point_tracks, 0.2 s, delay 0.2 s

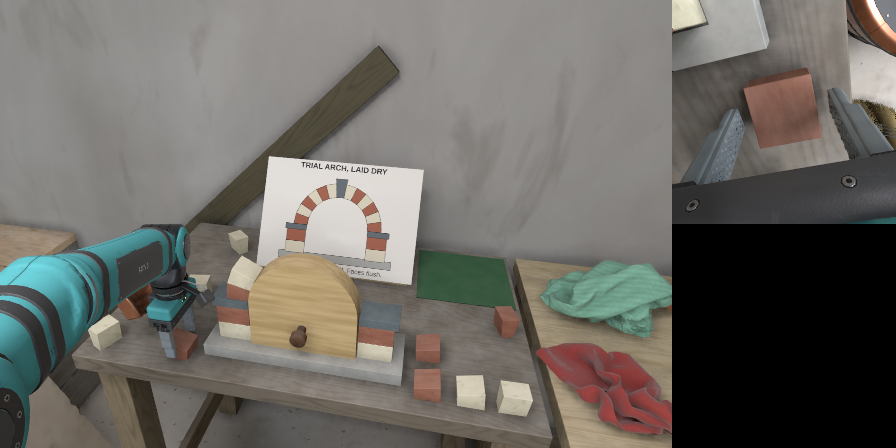R -324 238 937, -2 88 48, -19 47 -86, 70. Base. Camera 696, 2 -88 -48
0: (170.8, 290.8, 0.879)
1: (189.8, 323.1, 0.975)
2: (168.8, 352.6, 0.898)
base: (0.000, 0.000, 0.000)

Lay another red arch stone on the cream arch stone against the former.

0: (171.7, 296.9, 0.886)
1: (187.4, 332.9, 0.970)
2: (173.3, 352.9, 0.917)
